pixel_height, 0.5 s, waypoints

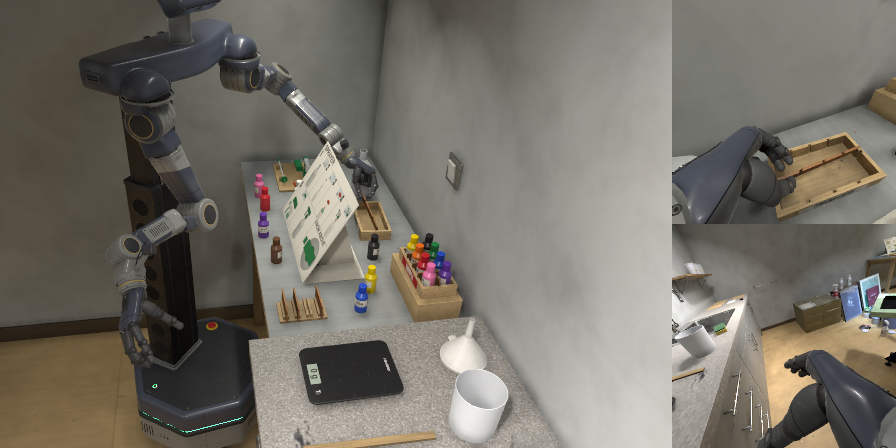R -327 926 928, 72 64 -25, -33 0 -94, 96, tips 15 -12 123, 21 106 124, 4 106 125, -13 107 122, -28 104 102. L 161 987 1746, 8 86 -50, -99 -1 -17, 14, tips 15 -33 124, 24 -63 126, 6 -61 125, -10 -41 61, -21 -40 56. Base. Camera 1067, 3 54 84, 100 -6 0

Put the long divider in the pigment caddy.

R163341141500500500500t500500500 L364194080500500500499t500500500i500502500m500500500r500500505l500500503 B500500500
